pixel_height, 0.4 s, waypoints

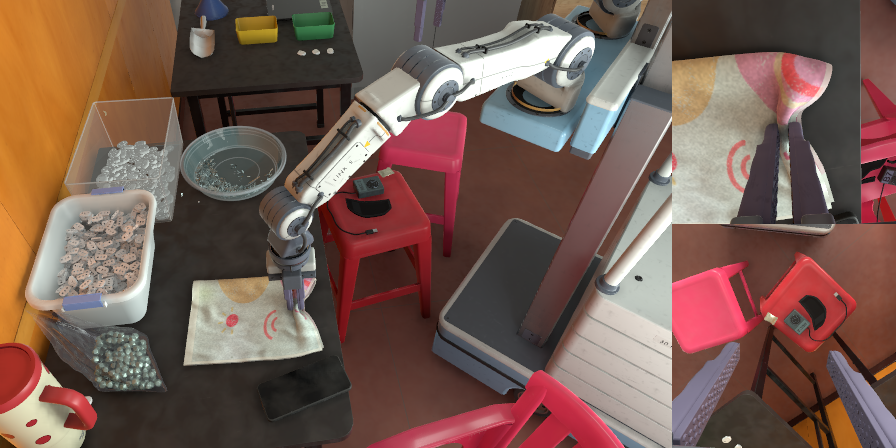R 216 597 1172, 0 100 0, -60 0 -80, 80. L -76 827 560, 0 100 0, 100 0 9, 8. Camera 844, 0 74 68, 100 0 0

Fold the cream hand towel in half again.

R427027247 L306291045500500502497
